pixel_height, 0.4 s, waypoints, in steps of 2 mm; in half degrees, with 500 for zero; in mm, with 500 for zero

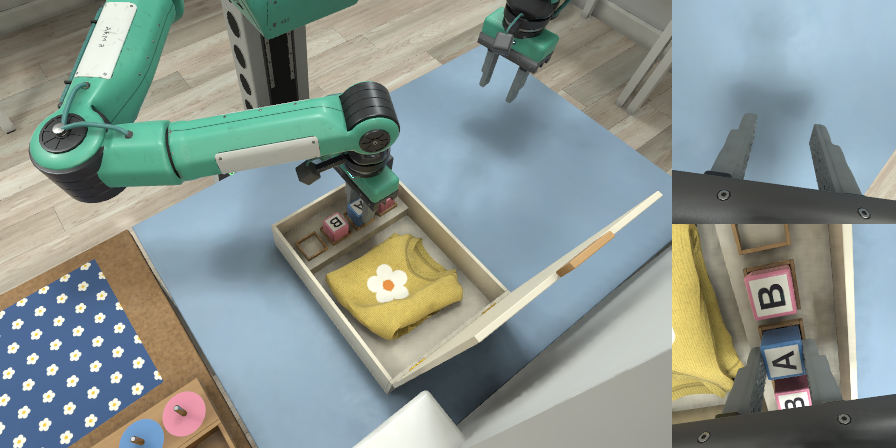R 46 648 438, 0 100 1, -58 0 81, 31. L 295 572 648, 0 100 0, -70 0 71, 46. Camera 1474, 1 85 53, 100 -1 0

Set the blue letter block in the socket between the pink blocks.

R359208410500500500495 L498085451
